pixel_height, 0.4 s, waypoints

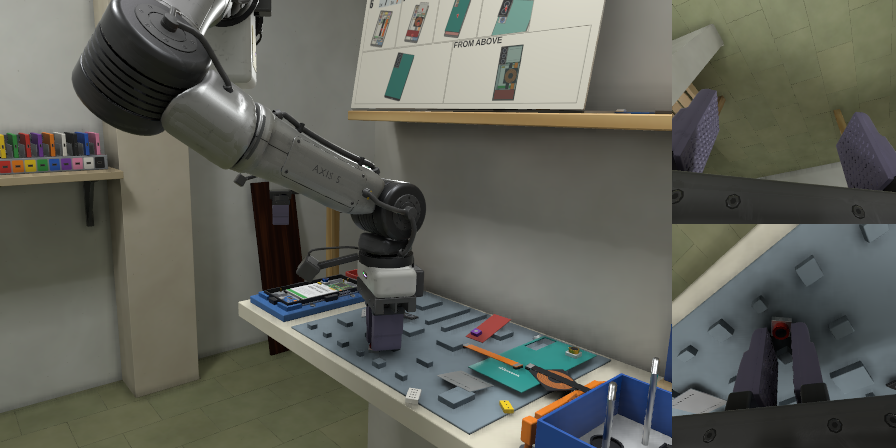R 66 294 677, 0 100 0, -20 0 98, 15. L -138 265 1356, 0 100 0, -11 0 99, 94. Base. Camera 314, 0 21 98, 100 -1 0

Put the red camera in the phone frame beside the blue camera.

R383335020500500500494 L280215049 B500500500
